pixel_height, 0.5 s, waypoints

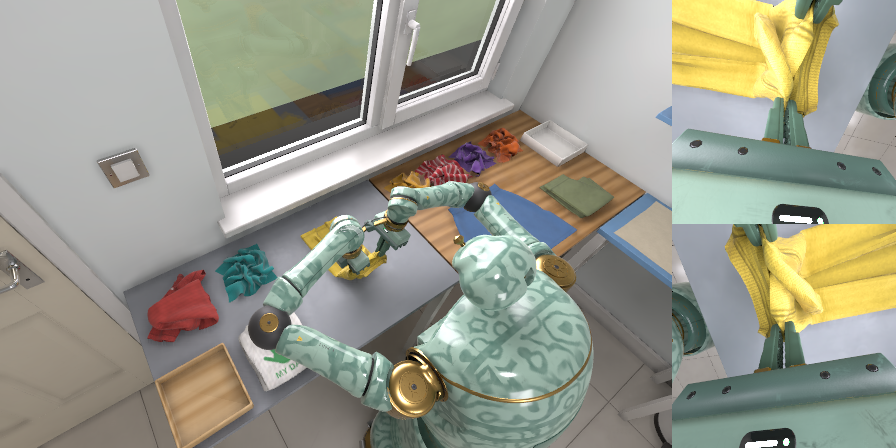R 184 930 619, -17 98 -13, -59 0 80, 5. L 98 930 558, 17 98 12, 59 -1 -80, 4. Base. Camera 1049, 4 79 61, 100 -5 0

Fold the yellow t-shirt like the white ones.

R362229132500500500497 L335244130500500500498 B500500500
